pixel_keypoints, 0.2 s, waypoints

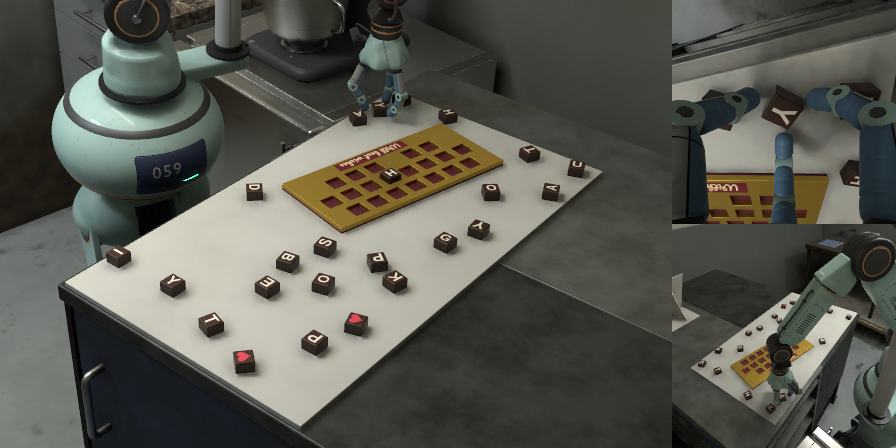R 89 -237 2138, -4 82 57, 99 -5 14, 46, tips 0 -31 146, 26 15 146, -27 15 146. Base. Camera 1962, 3 -83 -56

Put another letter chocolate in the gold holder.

R548239501528323501558321501t500500501i501501501m499500501 B500500500
